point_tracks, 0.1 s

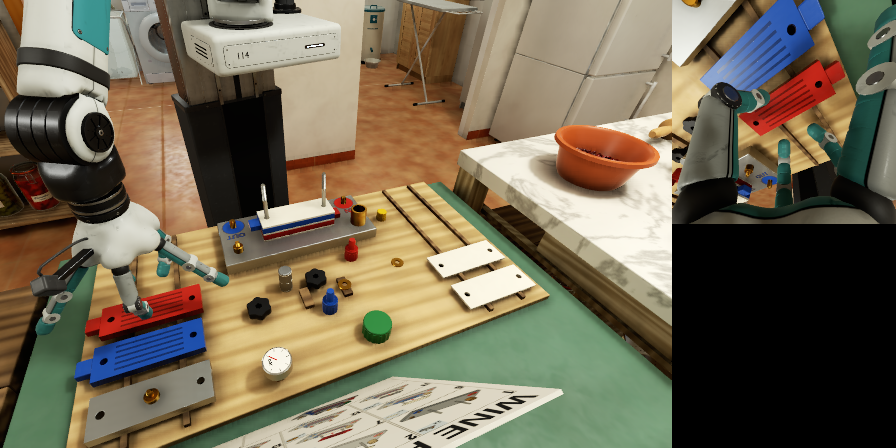R -285 97 512, -2 77 63, -38 -59 71, 65, tips 0 -40 147, 113 -36 129, 24 32 146, -24 33 147, -110 -35 132. Base. Camera 481, 3 -78 -63
0: (113.0, 226.0, 0.436)
1: (143.7, 309.5, 0.482)
2: (144.3, 268.4, 0.542)
3: (0.000, -0.040, 0.147)
4: (0.113, -0.036, 0.129)
5: (0.024, 0.032, 0.146)
6: (-0.024, 0.033, 0.147)
7: (-0.110, -0.035, 0.132)
base: (0.000, 0.000, 0.000)

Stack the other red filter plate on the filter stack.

0: (113.7, 227.6, 0.438)
1: (144.3, 310.6, 0.484)
2: (144.8, 269.6, 0.544)
5: (0.024, 0.033, 0.146)
6: (-0.023, 0.033, 0.147)
7: (-0.114, -0.036, 0.128)
